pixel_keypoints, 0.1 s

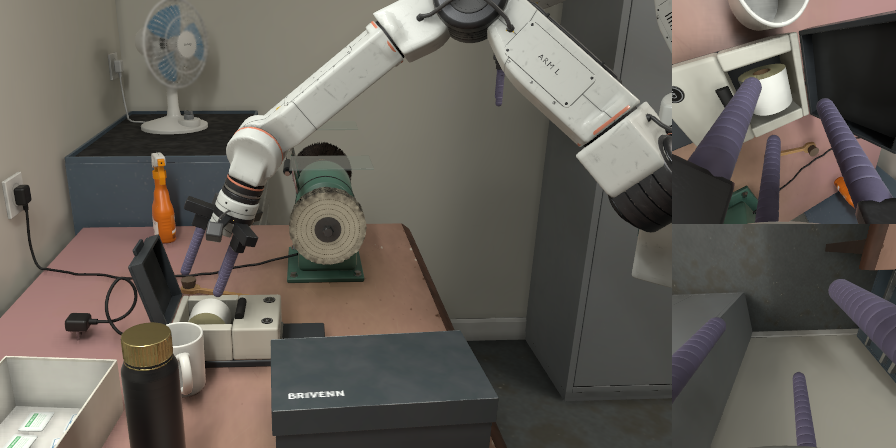R 458 -326 1680, 0 94 34, -67 25 -70, 116. L -216 91 1103, -38 87 30, -92 -34 -17, 66. Camera 605, 0 -94 -34

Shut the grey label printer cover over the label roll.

R678242500685308500660317500 L388449486329524483399561490
